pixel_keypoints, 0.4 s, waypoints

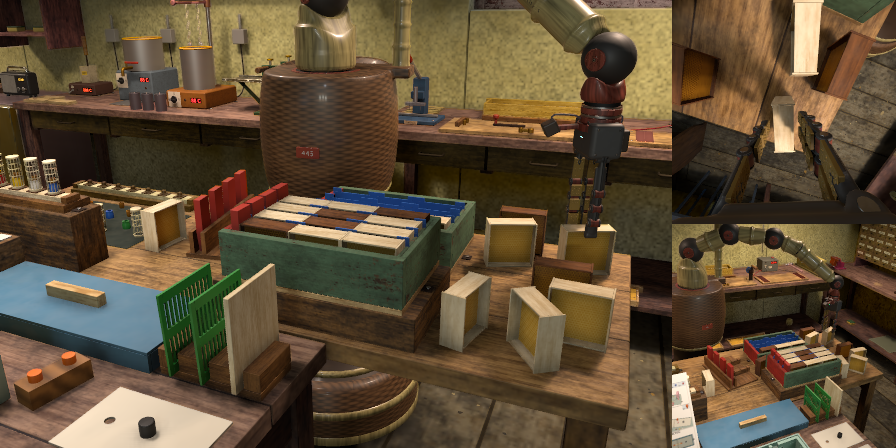R 440 -6 1070, 1 94 35, 4 -35 94, 46. Base. Camera 1211, -2 -94 -35

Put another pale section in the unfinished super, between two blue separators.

R756396500751502508742487492
